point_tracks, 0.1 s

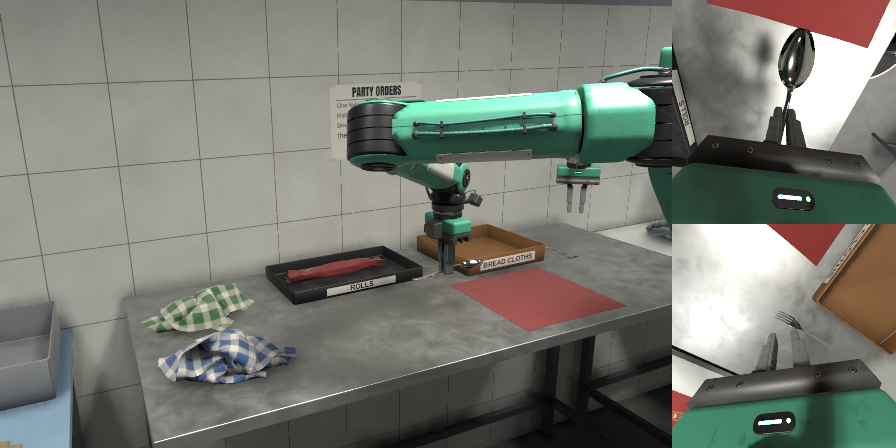R 681 -45 1612, 3 97 25, -93 -7 37, 20. L 248 99 1277, 3 96 27, 43 24 -87, 7. Base. Camera 567, -3 -96 -27
0: (577.8, 165.2, 1.581)
1: (582.0, 207.6, 1.604)
2: (566.9, 206.7, 1.619)
10: (446.4, 215.4, 1.244)
11: (448.6, 268.6, 1.265)
12: (441.4, 264.9, 1.289)
base: (0.000, 0.000, 0.000)

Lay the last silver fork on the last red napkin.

0: (573.0, 167.9, 1.602)
1: (577.2, 209.3, 1.628)
2: (562.4, 209.0, 1.638)
10: (454.0, 219.0, 1.240)
11: (456.1, 272.3, 1.261)
12: (448.8, 268.7, 1.285)
